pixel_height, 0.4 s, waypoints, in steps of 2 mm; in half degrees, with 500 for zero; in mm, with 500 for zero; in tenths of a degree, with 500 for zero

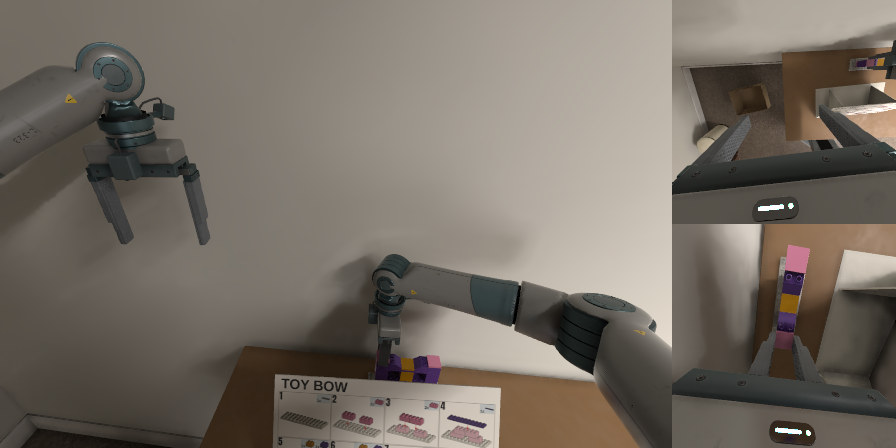R 120 677 505, 0 100 0, -9 0 -100, 31. L -303 290 456, 0 100 0, 100 0 -2, 128. Base. Camera 1568, 0 50 86, 100 0 0

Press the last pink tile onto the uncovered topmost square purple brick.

R382356441500500500490 L164235639 B500500500
